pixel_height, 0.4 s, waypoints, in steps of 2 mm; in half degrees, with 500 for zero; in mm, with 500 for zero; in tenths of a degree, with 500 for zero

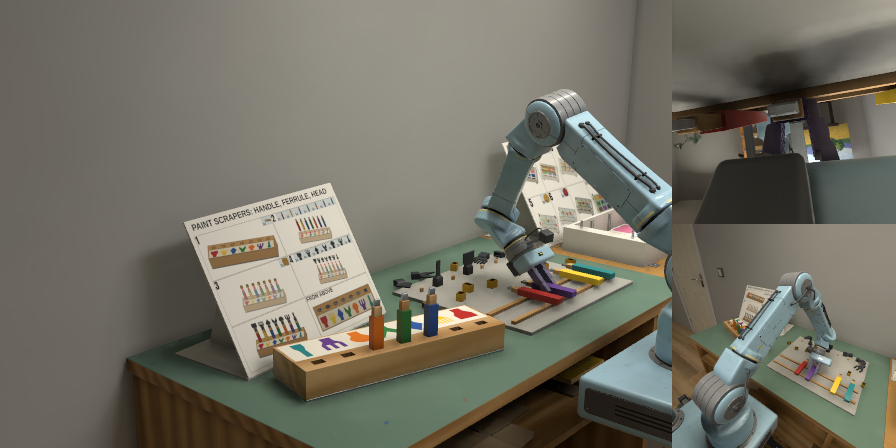R 461 648 1891, 51 71 -48, 68 0 73, 21. Base. Camera 1526, 0 26 97, 100 0 0

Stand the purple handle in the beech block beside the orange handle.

R542229507512501507479 B500500500
